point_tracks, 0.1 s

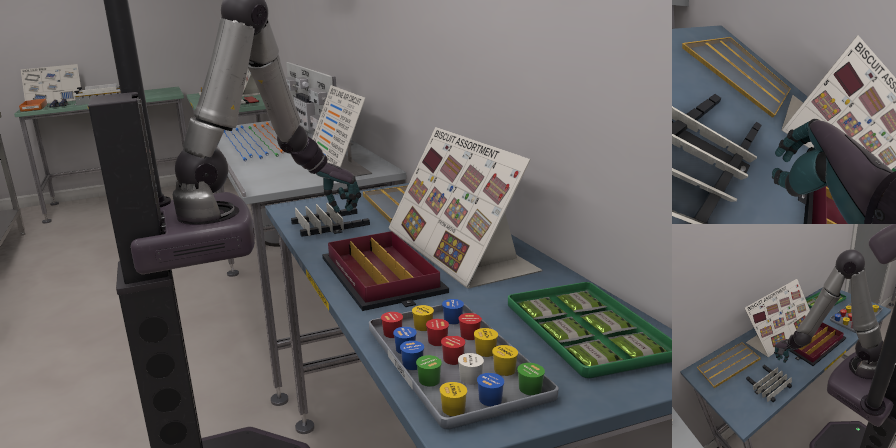R 17 -47 1686, 10 93 34, 96 -18 21, 16, tips 15 31 124, 24 63 126, 7 63 125, -10 40 66, -21 39 59. Base. Camera 1460, -7 -94 -34
0: (336.8, 162.3, 1.645)
1: (334.9, 206.8, 1.683)
2: (347.8, 204.4, 1.690)
3: (0.015, 0.031, 0.124)
4: (0.024, 0.063, 0.126)
5: (0.007, 0.063, 0.125)
6: (-0.010, 0.040, 0.066)
7: (-0.021, 0.039, 0.059)
base: (0.000, 0.000, 0.000)

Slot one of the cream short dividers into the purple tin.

0: (331.3, 156.8, 1.718)
1: (328.7, 199.6, 1.755)
2: (341.1, 197.5, 1.764)
3: (0.015, 0.032, 0.124)
